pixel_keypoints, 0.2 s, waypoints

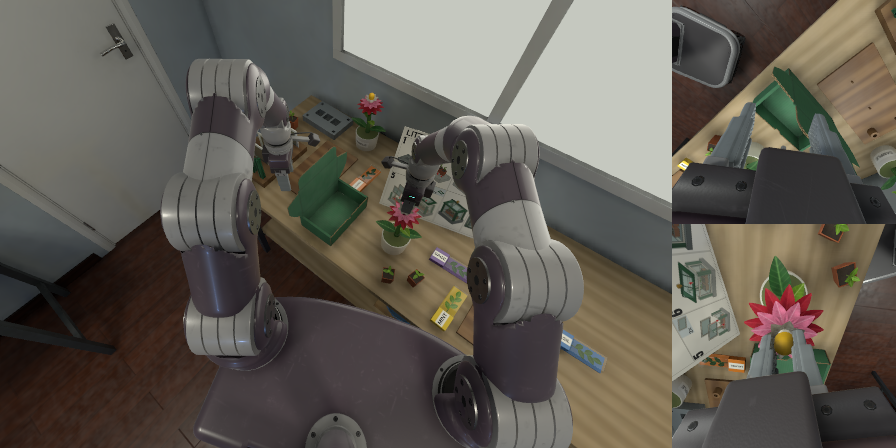R 207 -54 863, 0 49 87, -37 81 -46, 20. L -141 -133 860, 0 51 86, 2 -86 51, 60. Base. Camera 1797, 0 -50 -87

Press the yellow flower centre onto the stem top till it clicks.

R581431497573459500568481494 L443384500 B500500500
